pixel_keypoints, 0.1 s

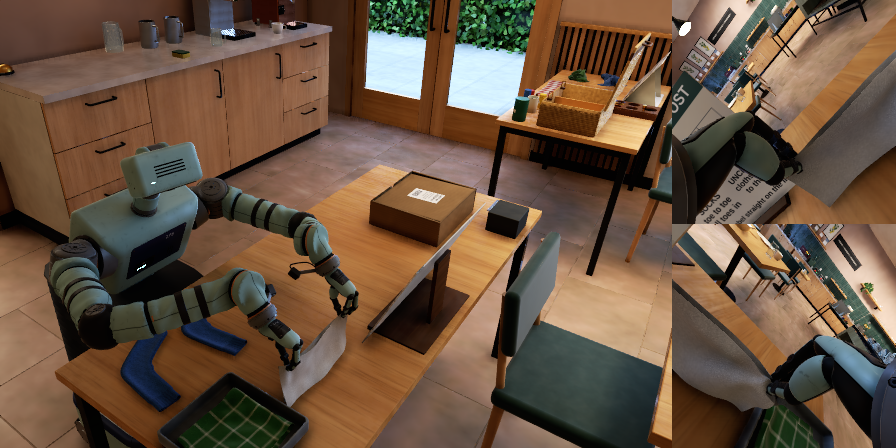R -96 305 1171, 6 89 45, 83 21 -53, 0, tips 14 26 105, 18 38 104, 4 36 104. L 24 222 1324, 6 89 45, -82 -21 53, 0, tips 13 -22 104, 17 -34 102, 4 -33 102. Base. Camera 968, 2 -87 -50

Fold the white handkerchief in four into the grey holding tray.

R451638492454703491462708491t504537481i496478486m501490493 L508567493508628492515632492t504466484i497518488m500505495 B500500500
